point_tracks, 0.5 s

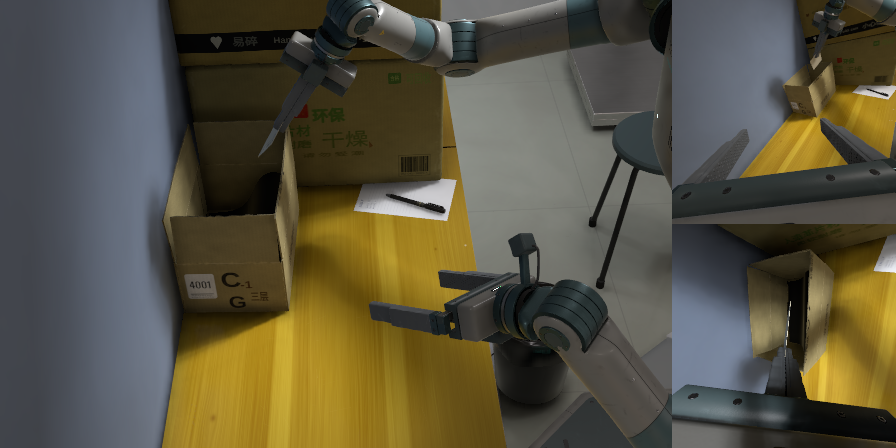R -100 -187 1811, -50 68 54, 86 48 18, 0. L 108 98 1357, -66 -5 75, 73 -28 62, 128. Camera 1389, -5 -76 -64
0: (312.3, 72.2, 1.747)
1: (276.2, 119.2, 1.809)
2: (285.6, 124.6, 1.813)
10: (479.5, 303.3, 1.266)
11: (448.5, 277.1, 1.403)
12: (375.3, 311.5, 1.311)

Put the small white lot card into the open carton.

0: (246.0, 71.1, 1.746)
1: (217.2, 120.9, 1.811)
2: (226.3, 126.6, 1.810)
10: (479.3, 303.8, 1.266)
11: (448.3, 277.6, 1.403)
12: (375.1, 312.2, 1.311)
